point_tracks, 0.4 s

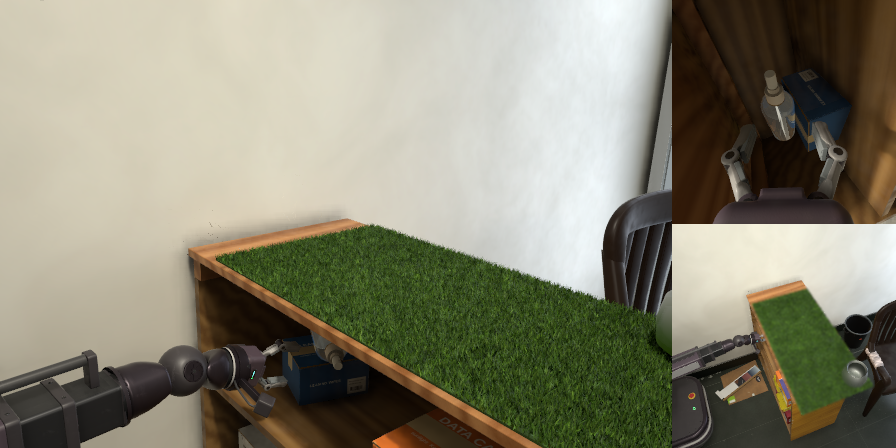R -80 237 982, 75 11 65, -34 91 24, 56. Camera 614, 2 -96 -27
0: (225.8, 366.9, 0.904)
1: (295.0, 343.8, 0.973)
2: (280.5, 382.2, 0.992)

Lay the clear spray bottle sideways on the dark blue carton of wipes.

0: (180.4, 382.1, 0.858)
1: (256.5, 356.9, 0.927)
2: (241.9, 396.9, 0.945)
